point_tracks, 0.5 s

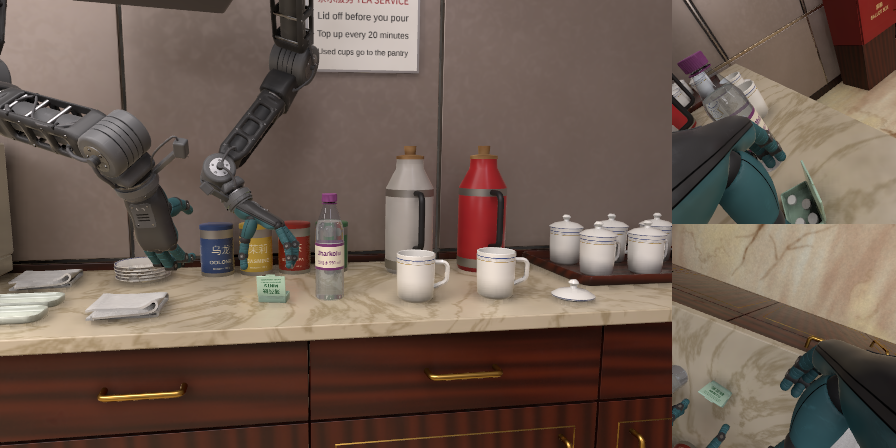R -256 16 917, 17 13 98, 3 99 -14, 66, tips 14 6 125, 21 87 126, 4 88 125, -12 88 122. L -146 82 1128, 4 100 -1, -99 4 10, 83, tips 15 2 124, 21 -96 125, 4 -96 125, -12 -96 122. Base. Camera 317, 0 -99 -14
0: (150.3, 223.1, 0.799)
1: (186.3, 207.4, 0.922)
2: (185.8, 257.2, 0.911)
3: (0.014, 0.006, 0.125)
4: (0.021, 0.087, 0.126)
5: (0.004, 0.088, 0.125)
6: (-0.012, 0.088, 0.122)
10: (263.7, 205.3, 1.129)
11: (242.2, 262.6, 1.133)
12: (289.9, 261.0, 1.123)
13: (0.015, 0.002, 0.124)
14: (0.021, -0.096, 0.125)
15: (0.004, -0.096, 0.125)
16: (-0.012, -0.096, 0.122)
base: (0.000, 0.000, 0.000)

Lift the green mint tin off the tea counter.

0: (150.2, 223.1, 0.799)
1: (186.2, 207.3, 0.922)
2: (185.7, 257.4, 0.911)
3: (0.015, 0.006, 0.125)
4: (0.021, 0.088, 0.126)
10: (268.7, 227.6, 1.132)
11: (247.2, 284.8, 1.136)
12: (295.0, 283.3, 1.126)
16: (-0.013, -0.096, 0.122)
